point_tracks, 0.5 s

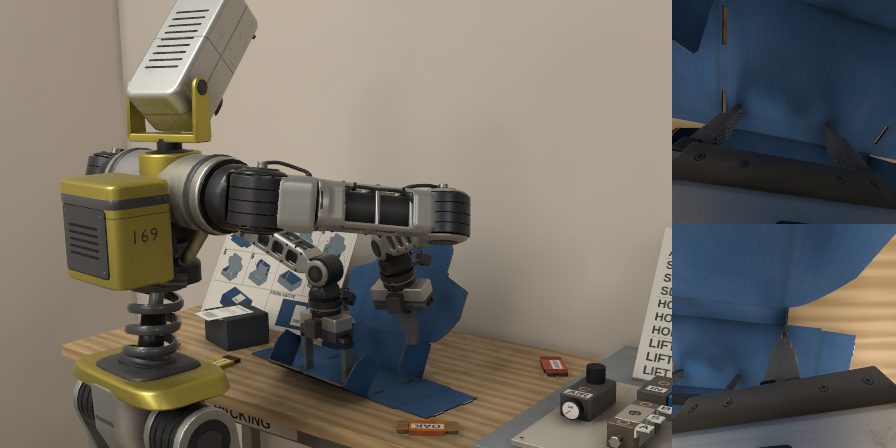R 151 225 1774, 23 91 35, 86 -2 -51, 0. L -18 299 1831, 3 98 17, 66 11 -74, 110. Base. Camera 617, -2 -99 -17
0: (398.9, 282.6, 1.732)
1: (406.6, 335.9, 1.779)
2: (415.7, 336.4, 1.769)
10: (324.7, 312.2, 1.811)
11: (347.6, 376.4, 1.783)
12: (306.3, 361.7, 1.879)
base: (0.000, 0.000, 0.000)

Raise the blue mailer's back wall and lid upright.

0: (395.7, 296.0, 1.729)
1: (402.9, 349.8, 1.774)
2: (412.2, 350.1, 1.764)
10: (324.8, 316.4, 1.813)
11: (347.5, 380.6, 1.785)
12: (306.2, 365.7, 1.881)
